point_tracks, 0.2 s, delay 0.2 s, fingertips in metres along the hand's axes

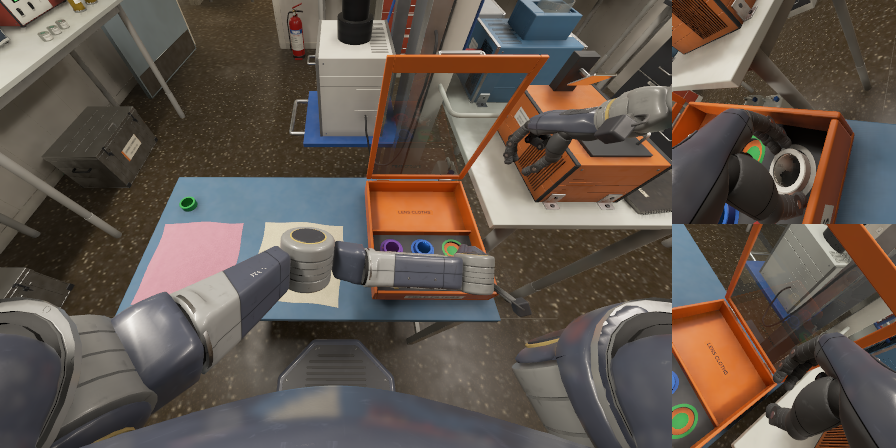R 381 -126 506, 0 53 85, -46 -75 47, 22, tips 15 28 124, 23 65 125, 6 65 125, -10 40 66, -21 39 59. L 341 140 655, 1 53 85, -71 60 -37, 52, tips 15 -14 124, 24 -82 126, 7 -82 125, -10 -43 56, -22 -42 51. Base. Head 0 58. Camera 665, 0 -53 -85
0: (565.7, 108.5, 0.404)
1: (528.0, 168.8, 0.496)
2: (511.3, 155.8, 0.516)
3 thumb: (0.015, 0.028, 0.124)
4 index: (0.023, 0.065, 0.125)
5 middle: (0.006, 0.065, 0.125)
6 ring: (-0.010, 0.040, 0.066)
7 little: (-0.021, 0.039, 0.059)
10: (485.5, 256.6, 0.553)
11: (455.3, 284.6, 0.642)
12: (469.4, 266.3, 0.668)
13 thumb: (0.015, -0.014, 0.124)
14 index: (0.024, -0.082, 0.126)
15 middle: (0.007, -0.082, 0.125)
16 ring: (-0.010, -0.043, 0.056)
17 little: (-0.022, -0.042, 0.051)
base: (0.000, 0.000, 0.000)
head: (0.001, 1.011)

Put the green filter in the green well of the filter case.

0: (565.6, 108.5, 0.404)
1: (527.9, 168.8, 0.496)
2: (511.2, 155.8, 0.516)
3 thumb: (0.015, 0.027, 0.125)
7 little: (-0.022, 0.039, 0.059)
10: (490.9, 249.4, 0.526)
11: (458.3, 279.9, 0.614)
12: (473.2, 260.6, 0.641)
13 thumb: (0.015, -0.013, 0.124)
14 index: (0.024, -0.081, 0.126)
15 middle: (0.007, -0.081, 0.125)
16 ring: (-0.010, -0.043, 0.059)
17 little: (-0.021, -0.041, 0.054)
